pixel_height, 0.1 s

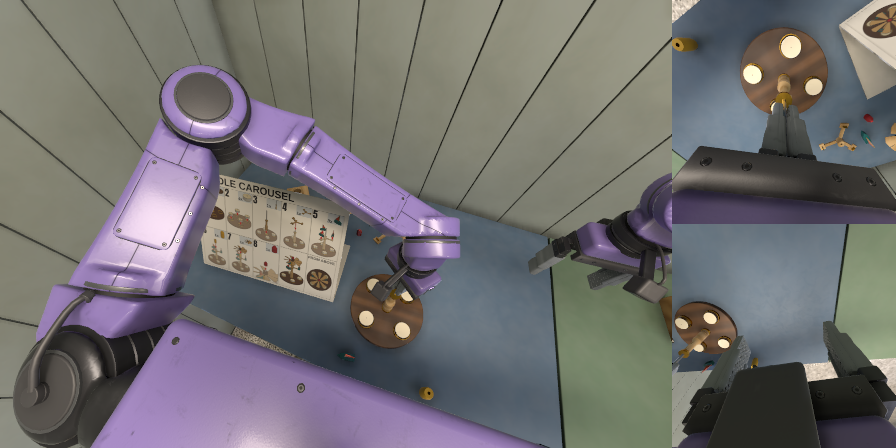R 434 438 184, 0 100 0, 96 0 -29, 94. L 140 525 189, 0 100 0, -48 0 88, 5. Base. Head 17 56. Camera 709, 0 83 56, 100 0 0

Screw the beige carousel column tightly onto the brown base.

R565272272 L399286184501513500495 B500500500 E500500
